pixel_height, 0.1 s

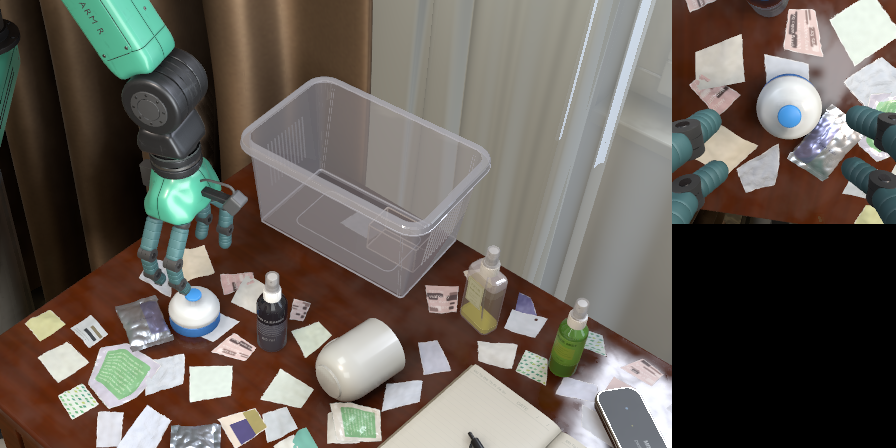R -137 900 866, 7 100 -3, -47 1 -88, 75, tips 18 -45 147, 18 46 147, -18 46 147, -18 -46 147. Camera 1014, 3 69 72, 100 -5 0

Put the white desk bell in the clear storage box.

R188262106500500500501t500500500i500501500m500500500r500500500
